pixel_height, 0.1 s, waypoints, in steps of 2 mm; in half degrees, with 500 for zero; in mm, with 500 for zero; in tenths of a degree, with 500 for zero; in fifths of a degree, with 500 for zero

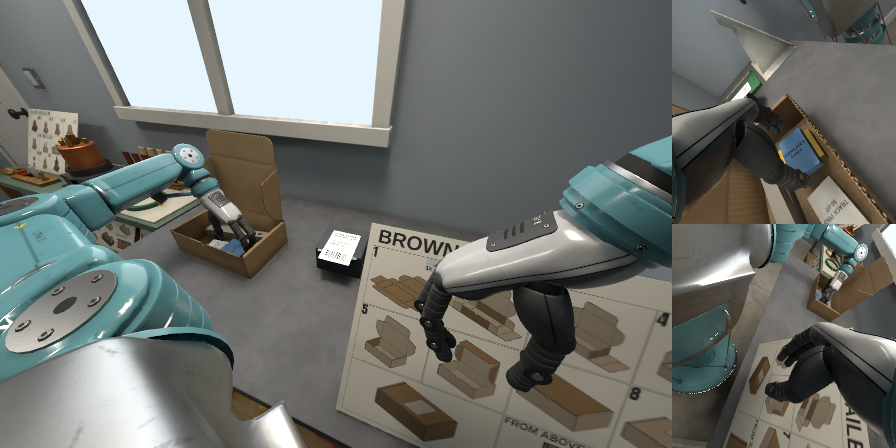R 127 212 93, 12 96 -26, -78 26 58, 40, tips 15 20 125, 21 74 126, 4 75 125. L -273 386 463, 0 100 0, -90 1 43, 78, tips 15 0 124, 21 -93 125, 4 -93 125. Base. Head 51 35. Camera 1248, 0 58 81, 100 0 0

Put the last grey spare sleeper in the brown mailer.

R479357519500500500501t500500500i500501500m500501500 L233228451500499500501t500500500i500500500m500500500 B500500500 E499500
